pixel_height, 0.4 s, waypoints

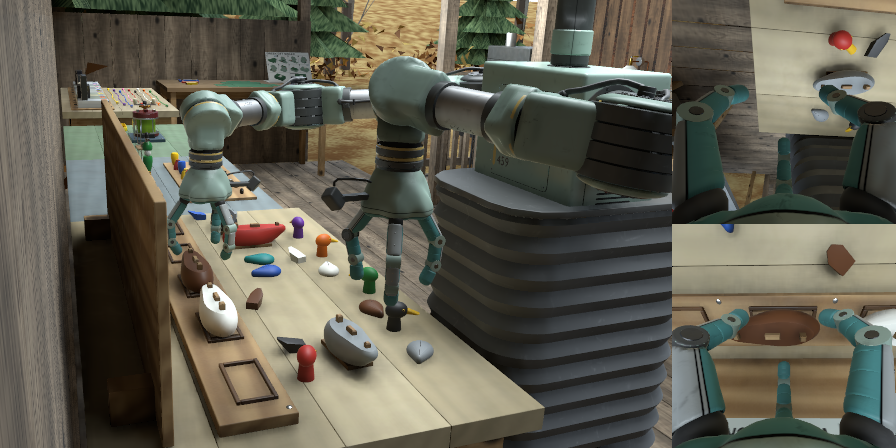R -227 409 1228, -1 100 0, -16 0 -99, 87, tips 0 -52 146, 45 26 147, -44 26 147. L 84 321 851, 0 100 0, -82 0 57, 88, tips 0 52 147, 45 -26 147, -45 -26 147. Base. Camera 507, 1 28 96, 100 -4 0

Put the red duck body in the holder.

R283218142500441499501t500500500i500500500m500500500 L390278186500500500501t500500500i500500500m500500500 B500500500
